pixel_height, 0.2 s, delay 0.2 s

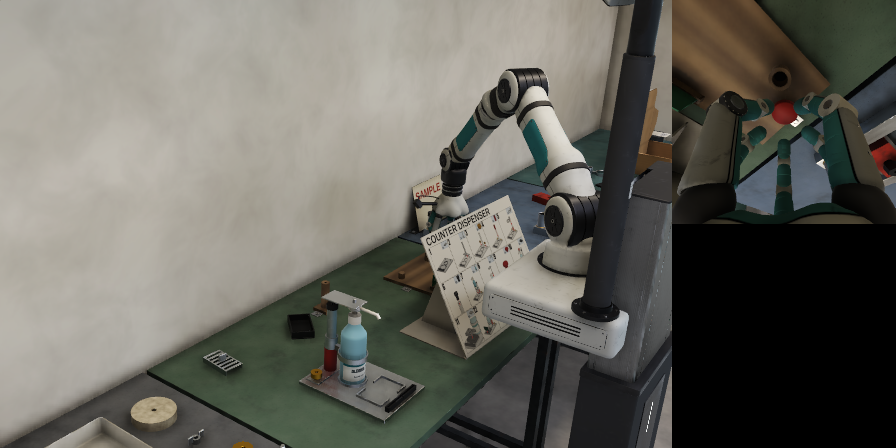R 357 873 2089, 0 100 0, 76 0 66, 48, tips 0 -32 146, 31 -10 147, 19 26 147, -19 26 147, -30 -10 146. Base. Camera 943, 1 37 93, 100 -3 0

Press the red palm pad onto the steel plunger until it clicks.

R445250036500501500499i500500500m500500500r500500500l500500500 B500500500
